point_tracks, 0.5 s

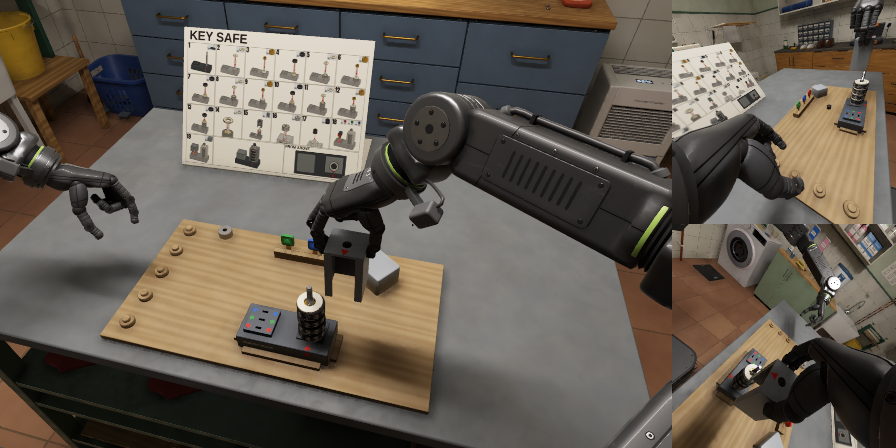R 15 28 573, 1 72 69, -97 -17 19, 45, tips 13 11 105, 20 68 105, 6 68 105, -9 34 48, -18 34 43. L -349 1 726, 33 90 28, -79 43 -44, 28, tips 12 -12 104, 12 -68 106, 5 -36 62, -8 -34 56, -18 -33 50. Base. Camera 638, -1 -73 -69
0: (347.3, 167.9, 0.491)
1: (372.0, 250.1, 0.567)
2: (321.8, 240.9, 0.579)
3: (0.013, 0.011, 0.105)
4: (0.020, 0.068, 0.105)
5: (0.006, 0.068, 0.105)
6: (-0.009, 0.034, 0.048)
7: (-0.018, 0.034, 0.043)
10: (77.5, 152.0, 0.693)
11: (99.3, 230.0, 0.716)
12: (129.3, 217.2, 0.737)
13: (0.012, -0.012, 0.104)
14: (0.012, -0.068, 0.106)
15: (0.005, -0.036, 0.062)
16: (-0.008, -0.034, 0.056)
17: (-0.018, -0.033, 0.050)
base: (0.000, 0.000, 0.000)

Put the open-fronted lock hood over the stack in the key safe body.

0: (299.7, 156.5, 0.476)
1: (325.6, 241.1, 0.554)
2: (286.3, 234.5, 0.563)
3: (0.014, 0.034, 0.100)
4: (0.019, 0.056, 0.103)
5: (0.005, 0.056, 0.102)
6: (-0.009, 0.035, 0.047)
7: (-0.018, 0.035, 0.043)
10: (77.5, 151.9, 0.694)
11: (99.2, 229.9, 0.716)
12: (129.3, 217.1, 0.737)
17: (-0.018, -0.033, 0.049)
